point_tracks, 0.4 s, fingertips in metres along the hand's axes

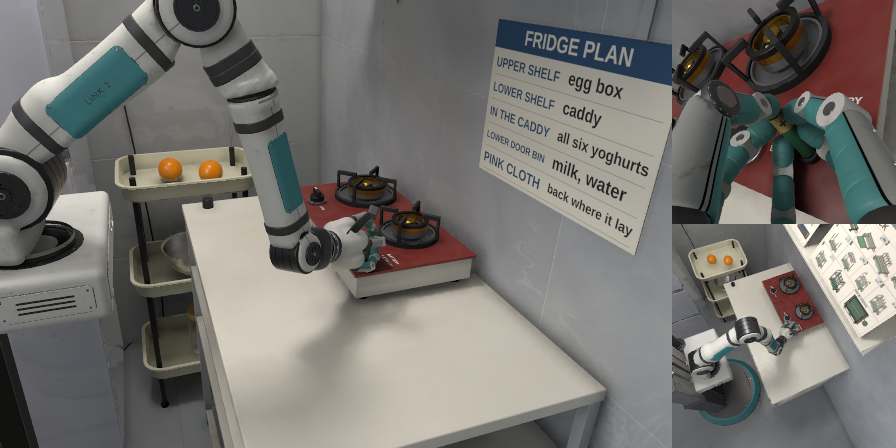R 71 35 1141, 55 -4 83, -20 96 18, 23, tips 0 -19 145, 12 -3 145, 12 14 145, -13 17 145, -13 -4 146. Base. Camera 626, 2 -91 -42
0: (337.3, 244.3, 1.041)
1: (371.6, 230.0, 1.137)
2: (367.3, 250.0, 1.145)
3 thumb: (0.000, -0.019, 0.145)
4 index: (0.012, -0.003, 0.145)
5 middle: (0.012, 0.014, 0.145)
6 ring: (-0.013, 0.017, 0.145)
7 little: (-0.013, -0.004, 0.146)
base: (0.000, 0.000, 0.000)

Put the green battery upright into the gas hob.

0: (337.6, 246.3, 1.043)
1: (371.0, 235.5, 1.141)
2: (368.2, 248.3, 1.145)
3 thumb: (0.000, -0.016, 0.144)
4 index: (0.002, -0.005, 0.140)
5 middle: (0.006, 0.015, 0.144)
6 ring: (-0.007, 0.017, 0.143)
7 little: (-0.002, -0.006, 0.140)
